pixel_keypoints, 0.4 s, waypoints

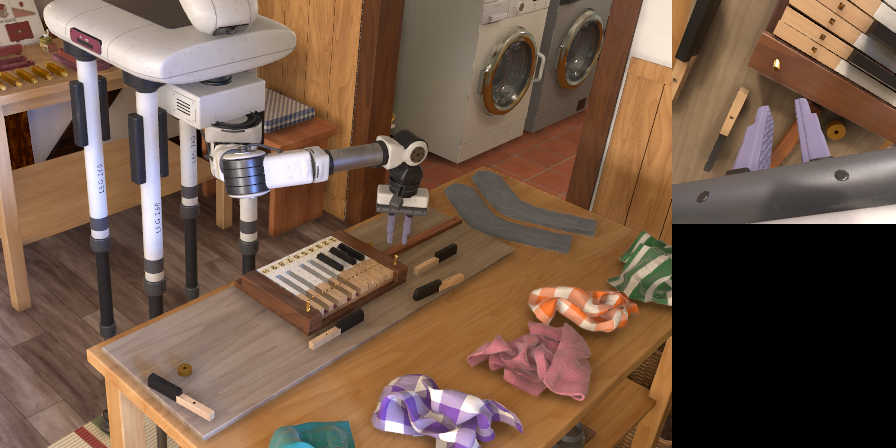R 140 31 1847, -8 87 49, -100 -9 0, 22. Base. Camera 1043, 7 -86 -50

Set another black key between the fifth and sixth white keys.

R608444528608517522594506533 B500500500
